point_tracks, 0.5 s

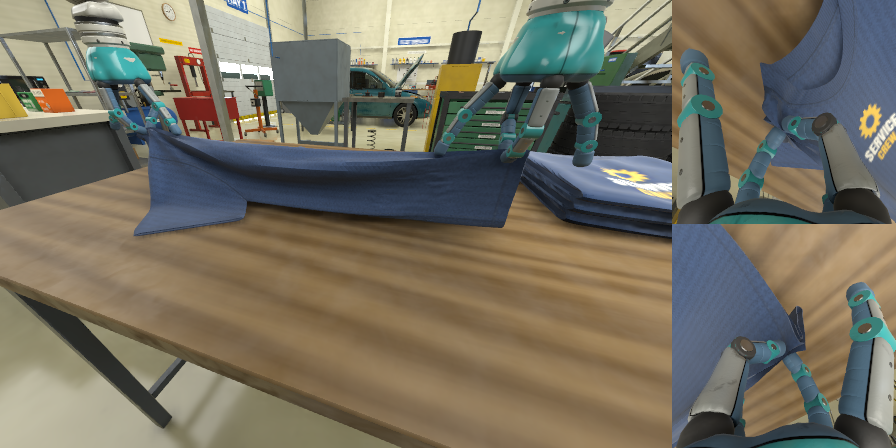R 212 -88 278, 1 83 55, -31 53 -79, 0, tips 0 -7 120, 75 0 122, 0 7 120, -76 0 122. L -376 -188 442, 2 84 54, 30 -52 80, 0, tips 0 6 120, 85 0 118, 0 -7 120, -78 0 121. Base. Head 26 32. Camera 196, 0 -85 -52
0: (558.8, 23.8, 0.211)
1: (503.7, 149.8, 0.286)
2: (508.6, 154.4, 0.270)
3: (0.000, -0.007, 0.120)
4: (0.075, 0.000, 0.122)
5: (0.000, 0.007, 0.120)
6: (-0.076, 0.000, 0.122)
10: (110.5, 51.7, 0.377)
11: (149.6, 127.0, 0.450)
12: (139.6, 128.9, 0.434)
13: (0.000, 0.006, 0.120)
14: (0.085, 0.000, 0.118)
15: (0.000, -0.007, 0.120)
16: (-0.078, 0.000, 0.121)
base: (0.000, 0.000, 0.000)
head: (0.452, 0.551)

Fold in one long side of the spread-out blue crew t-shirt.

0: (581.3, -50.6, 0.196)
1: (516.4, 102.1, 0.274)
2: (521.9, 104.6, 0.259)
3: (0.000, 0.011, 0.107)
5: (0.000, -0.018, 0.099)
6: (-0.076, 0.000, 0.121)
10: (103.8, 12.3, 0.361)
11: (148.1, 96.4, 0.439)
12: (138.1, 97.8, 0.423)
13: (0.000, -0.011, 0.107)
15: (0.000, 0.018, 0.099)
head: (0.451, 0.551)
